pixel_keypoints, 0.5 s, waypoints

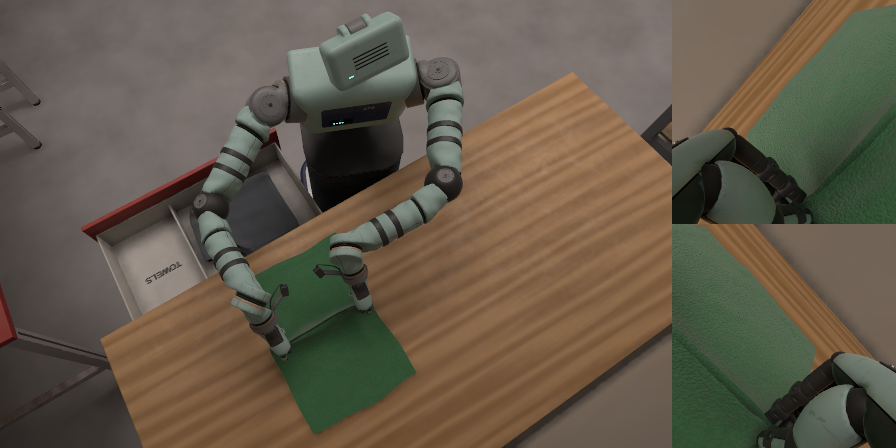R -129 311 1184, 3 39 92, 47 80 -36, 2, tips 13 28 105, 18 43 106, 3 42 105. L 63 215 1218, 3 40 92, -47 -80 37, 1, tips 14 -27 105, 18 -41 105, 3 -39 104. Base. Camera 1424, -3 -40 -92

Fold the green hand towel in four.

R438663452445672455446680457t505537479i497474485m502488492 L524593454522610457524617459t504461478i497524485m501511494
